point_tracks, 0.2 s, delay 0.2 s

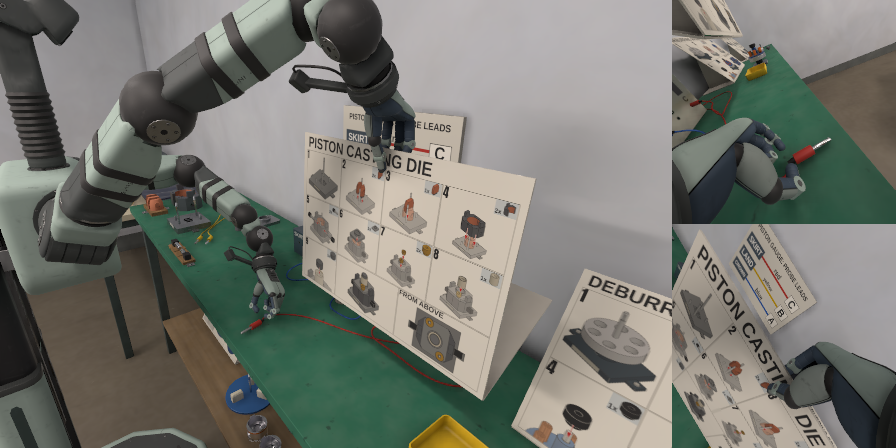R 74 -90 549, 5 91 42, 62 -36 70, 0, tips 13 32 104, 18 42 105, 4 39 103, -11 37 101. L -185 228 904, -29 96 -1, -78 -24 58, 13, tips 14 -22 90, 14 -57 91, 5 -36 62, -8 -34 55. Base. Camera 570, 0 -93 -38
0: (384.9, 76.3, 0.499)
1: (381.0, 164.2, 0.542)
2: (388.0, 160.9, 0.556)
3: (0.013, 0.032, 0.104)
4: (0.018, 0.042, 0.105)
5: (0.004, 0.039, 0.103)
6: (-0.011, 0.037, 0.101)
10: (274.4, 268.8, 0.905)
11: (255.6, 313.0, 0.914)
12: (264.4, 318.0, 0.895)
13: (0.014, -0.022, 0.090)
14: (0.014, -0.057, 0.091)
15: (0.005, -0.036, 0.062)
16: (-0.008, -0.034, 0.055)
base: (0.000, 0.000, 0.000)

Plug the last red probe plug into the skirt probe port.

0: (384.8, 75.7, 0.498)
1: (381.1, 163.7, 0.541)
2: (388.1, 160.5, 0.555)
3: (0.017, 0.071, 0.079)
4: (0.014, 0.019, 0.093)
5: (0.004, 0.027, 0.094)
6: (-0.009, 0.032, 0.098)
10: (271.9, 278.9, 0.901)
11: (253.0, 323.0, 0.910)
12: (261.6, 328.3, 0.891)
15: (0.005, -0.037, 0.062)
